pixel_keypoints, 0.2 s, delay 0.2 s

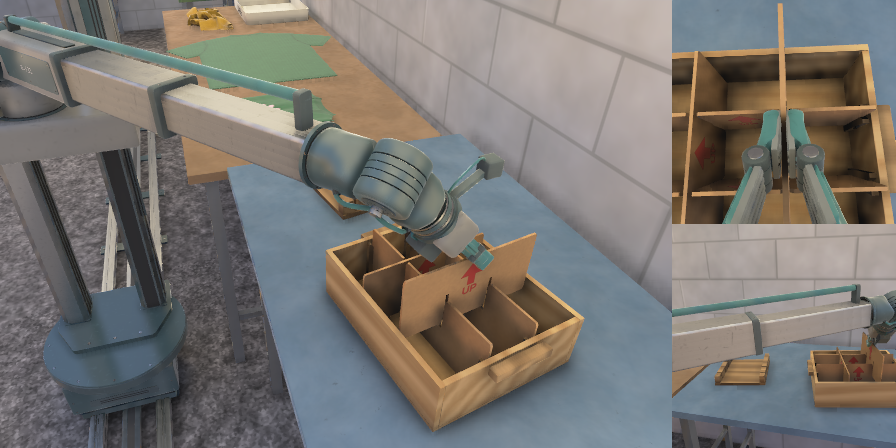R 201 45 729, 61 41 68, 46 51 -72, 3. Camera 1484, 0 -82 -57

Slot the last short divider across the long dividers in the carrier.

R596537542631578535639589540
